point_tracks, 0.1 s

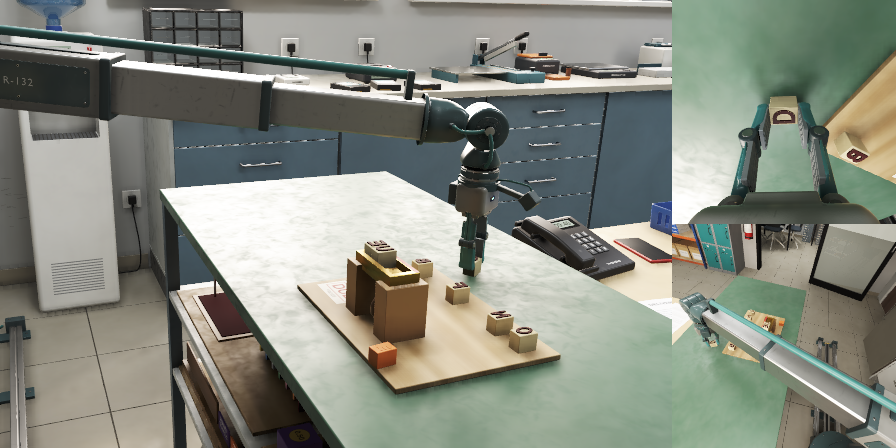R 235 57 1249, -3 95 32, -55 25 -79, 29. Base. Camera 469, 3 -95 -31
0: (477.2, 188.9, 1.211)
1: (476.8, 251.8, 1.269)
2: (465.2, 260.0, 1.230)
base: (0.000, 0.000, 0.000)

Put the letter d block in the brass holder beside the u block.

0: (476.8, 187.4, 1.209)
1: (474.8, 251.5, 1.261)
2: (466.5, 257.6, 1.233)
